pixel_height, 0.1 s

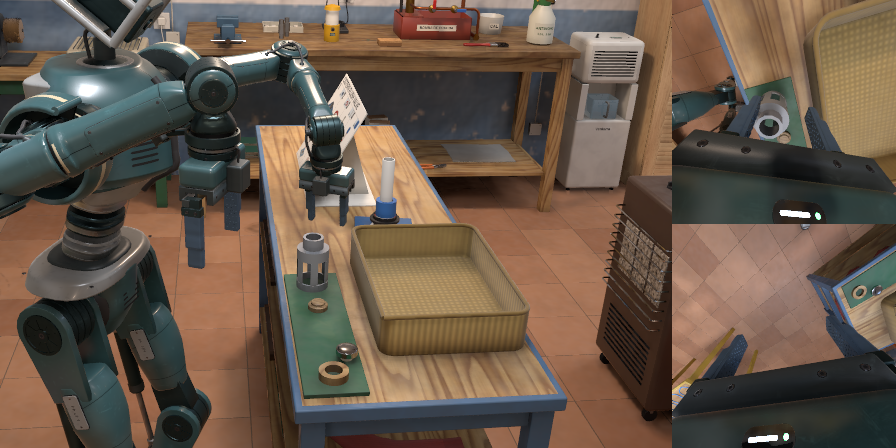R -142 482 1002, 0 100 0, 27 0 96, 110. L 10 739 1671, 5 99 13, 94 0 -34, 62. Base. Camera 899, 2 41 91, 100 -4 0

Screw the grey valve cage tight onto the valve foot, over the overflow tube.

R214238417 L317223155489504504500 B500500500
